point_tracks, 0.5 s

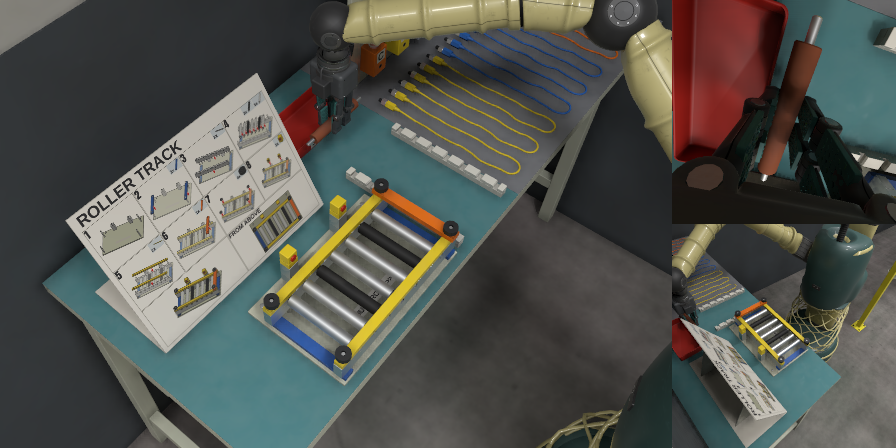R -3 -219 1485, 1 58 81, 78 51 -37, 22. Base. Camera 1151, 0 -58 -82
0: (332.9, 71.9, 1.388)
1: (325.5, 111.4, 1.493)
2: (341.4, 120.7, 1.478)
base: (0.000, 0.000, 0.000)

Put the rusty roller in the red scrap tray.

0: (300.4, 61.4, 1.407)
1: (296.6, 101.7, 1.511)
2: (308.5, 108.8, 1.499)
